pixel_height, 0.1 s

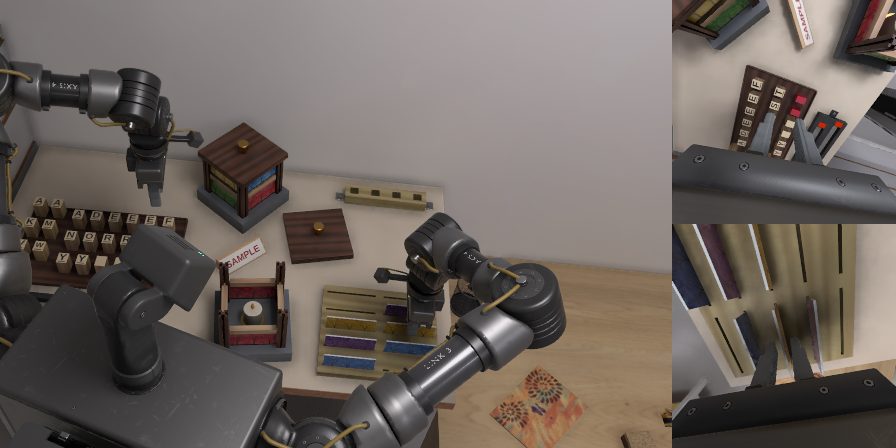R 275 1227 797, 0 100 0, 5 0 100, 20. L -259 1066 969, 0 100 0, 9 0 -100, 28. Base. Camera 1266, 7 76 65, 100 -10 0

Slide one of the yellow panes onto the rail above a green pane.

R410325033500500500500 L156193201 B500500500
